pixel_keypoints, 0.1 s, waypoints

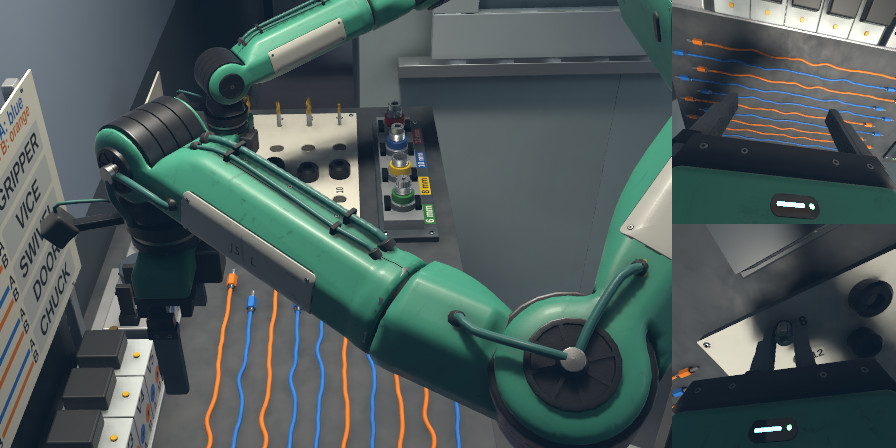R -169 -57 1406, 2 81 59, 26 -57 78, 21. L -144 107 812, 3 81 59, 1 -59 81, 110. Base. Camera 1676, -2 -81 -59

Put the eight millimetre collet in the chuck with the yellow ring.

R393339494396442497403428491 L334515500361598500340738500 B500500500
